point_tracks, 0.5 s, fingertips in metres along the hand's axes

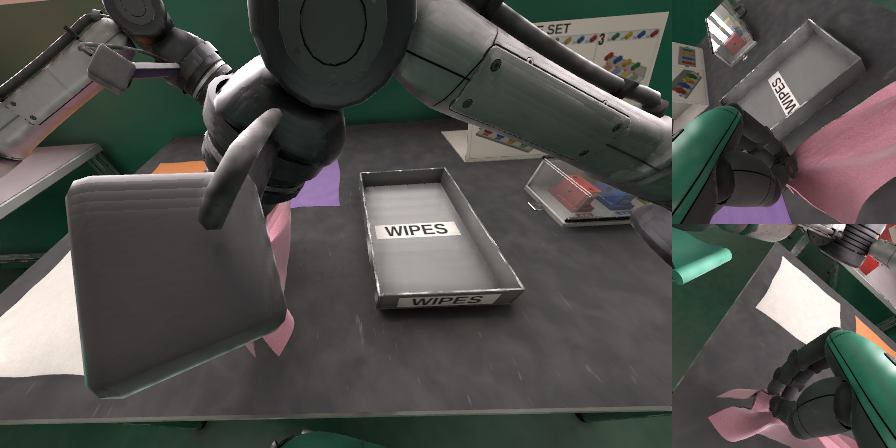R -96 64 223, 6 69 72, -100 1 7, 0, tips 15 42 123, 23 54 125, 6 53 124, -10 43 56, -22 42 51. L -89 -72 361, 6 70 71, -100 1 7, 0, tips 21 -54 119, 16 -62 126, 5 -41 119, -10 -43 56, -22 -42 51. Base. Head 12 28. Camera 341, -6 -70 -71
0: (167.1, 191.5, 0.137)
1: (248.5, 287.4, 0.222)
2: (229.1, 287.2, 0.224)
3 thumb: (0.015, 0.042, 0.123)
4 index: (0.023, 0.054, 0.125)
5 middle: (0.006, 0.053, 0.124)
6 ring: (-0.010, 0.043, 0.056)
7 little: (-0.022, 0.042, 0.051)
10: (257.0, 96.3, 0.275)
11: (273.8, 178.6, 0.361)
12: (286.0, 178.3, 0.360)
13 thumb: (0.021, -0.054, 0.119)
14 index: (0.016, -0.062, 0.126)
15 middle: (0.005, -0.041, 0.119)
16 ring: (-0.010, -0.043, 0.056)
17 little: (-0.022, -0.042, 0.051)
base: (0.000, 0.000, 0.000)
head: (0.210, 0.488)

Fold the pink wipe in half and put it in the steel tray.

0: (240.6, 142.7, 0.151)
1: (290.4, 250.5, 0.236)
2: (271.7, 251.1, 0.237)
3 thumb: (0.017, 0.059, 0.116)
4 index: (0.021, 0.047, 0.122)
5 middle: (0.006, 0.046, 0.120)
6 ring: (-0.011, 0.043, 0.056)
7 little: (-0.021, 0.041, 0.051)
10: (282.0, 73.8, 0.288)
11: (292.4, 158.7, 0.374)
12: (304.3, 158.0, 0.373)
13 thumb: (0.020, -0.075, 0.106)
14 index: (0.019, -0.038, 0.116)
15 middle: (0.005, -0.038, 0.116)
16 ring: (-0.010, -0.044, 0.056)
17 little: (-0.021, -0.042, 0.051)
